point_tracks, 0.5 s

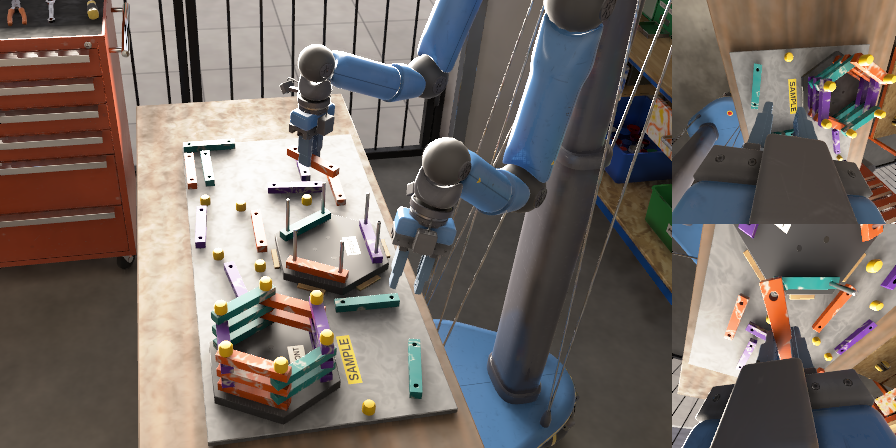R -58 -145 1744, -8 79 60, -61 44 -66, 21. L 119 97 1346, -24 87 43, -97 -22 -9, 32. Base. Camera 2020, 4 -78 -62
0: (312.1, 107.6, 1.672)
1: (314.4, 152.6, 1.758)
2: (302.5, 159.8, 1.731)
10: (426.3, 218.2, 1.295)
11: (390.7, 277.4, 1.344)
12: (420.5, 284.1, 1.348)
base: (0.000, 0.000, 0.000)

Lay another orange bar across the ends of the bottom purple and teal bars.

0: (344.1, 121.0, 1.639)
1: (340.4, 168.4, 1.717)
2: (337.2, 172.9, 1.701)
10: (426.3, 218.1, 1.295)
11: (390.7, 277.3, 1.344)
12: (420.5, 284.0, 1.349)
